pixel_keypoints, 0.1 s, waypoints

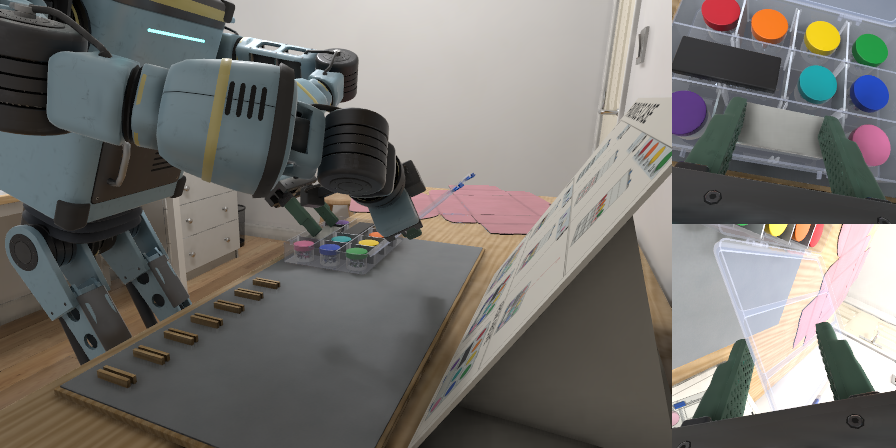R 98 -14 654, 38 28 88, -30 -87 40, 48. L -24 -1 816, 65 75 -12, -43 24 -87, 56. Base. Camera 265, 0 -97 -26

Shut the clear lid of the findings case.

R533435497569499502551460493 L443426502475510503495495502 B500500500
